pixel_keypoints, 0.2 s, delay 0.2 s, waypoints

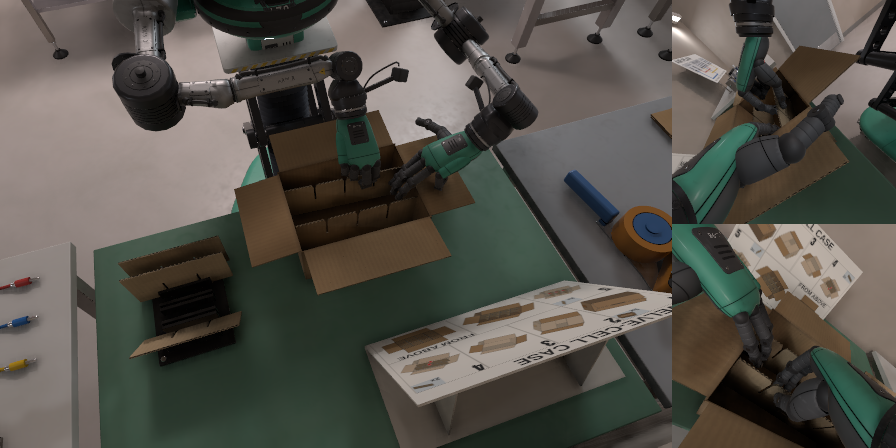R 59 -94 891, 2 52 85, 25 82 -51, 0, tips 15 39 124, 24 53 125, 6 53 125, -10 41 57, -22 42 51. L 186 -89 910, -12 55 83, 95 -18 26, 66, tips 115 -41 51, 23 -120 117, 4 -123 122, -14 -121 116, -17 -40 55. Base. Camera 812, -1 -52 -85

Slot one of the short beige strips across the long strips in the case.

R533378494528432495532443495t502510497i499496499m499494497r501500500l500500499 L607373501606429500571439501t500500500i500500500m500501500r500501501l500500500 B500500500
